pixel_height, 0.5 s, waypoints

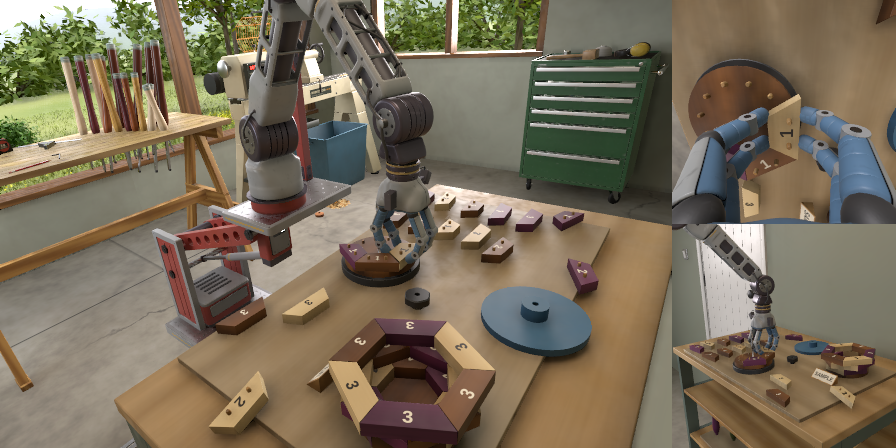R 97 405 711, -1 100 2, 78 2 -62, 31, tips 18 -24 146, 18 24 146, -18 23 146, -18 -24 146. Base. Camera 472, -4 43 90, 100 8 0

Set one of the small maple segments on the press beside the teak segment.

R403247068500500500507t500495500i500505500m500505500r500495500 B500500500
